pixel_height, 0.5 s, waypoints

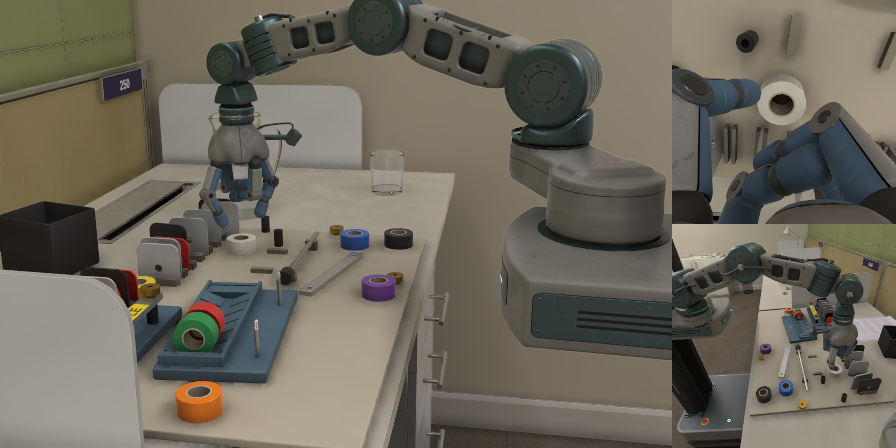R -170 397 1400, 0 100 0, -74 0 -67, 59, tips 0 -39 158, -18 0 123, 0 39 158, 22 0 94. Base. Camera 480, 0 29 96, 100 1 0

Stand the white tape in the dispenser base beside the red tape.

R241237038501500501501t500500500i493500488m500500500r502500504
